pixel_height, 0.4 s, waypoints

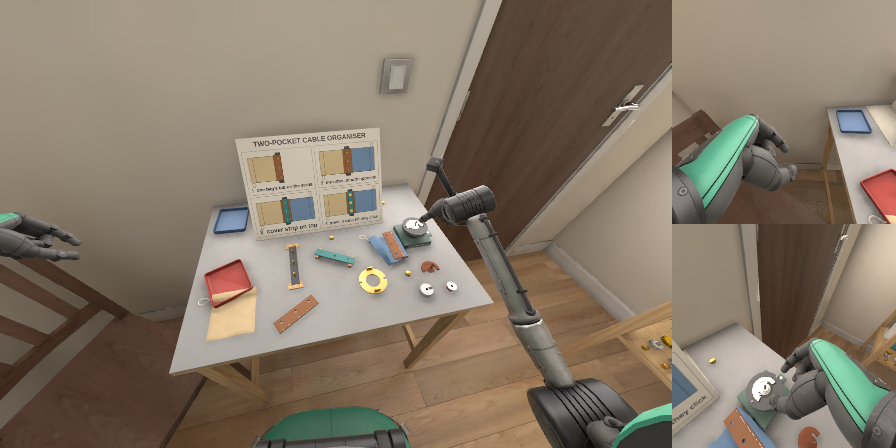R 262 423 450, -28 87 40, 83 1 56, 22, tips 15 21 125, 15 72 125, 6 43 74, -10 41 66, -22 39 60. L -509 344 270, 36 89 28, 56 3 -83, 11, tips 15 -28 125, 15 -65 126, 7 -44 74, -10 -40 66, -21 -39 59. Base. Camera 544, 1 71 70, 100 -1 0

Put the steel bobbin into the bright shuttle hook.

R459254107500490497499t500500500i500501500m500500500r500500500l500500500 L069247200500500500499t500500500i500500500m500500499r500500500l500500500 B500500500
